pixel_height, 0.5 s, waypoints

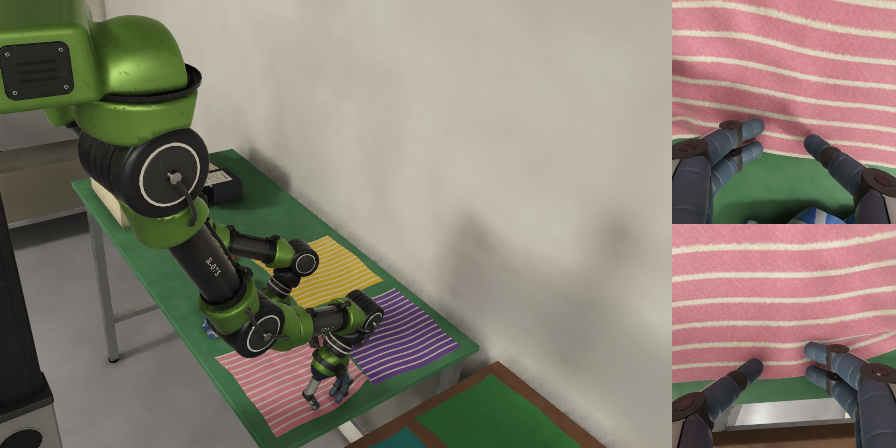R 68 1051 966, 0 100 0, 80 0 60, 36, tips 0 -27 145, 12 26 147, -12 26 147. L -71 1051 1151, 0 100 0, -81 0 -59, 35, tips 0 27 145, 12 -26 147, -12 -26 147. Base. Camera 1071, 4 52 85, 100 -9 0

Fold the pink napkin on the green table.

R325399016500501500499t500500500i500499499m500499499 L271339016500500500501t500500500i500501500m500500500 B500500500
